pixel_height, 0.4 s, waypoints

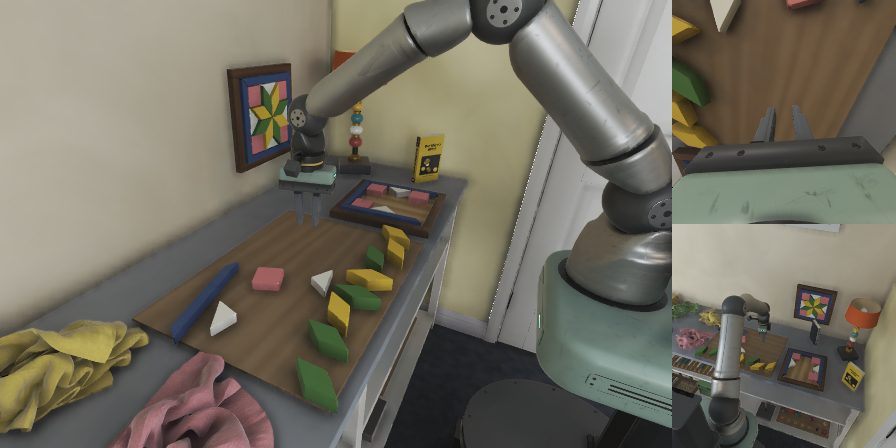R -50 373 737, -1 100 0, -98 0 18, 23. Base. Camera 446, 1 46 89, 100 -3 0

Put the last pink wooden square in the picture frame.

R267256062501487500500 B500500500
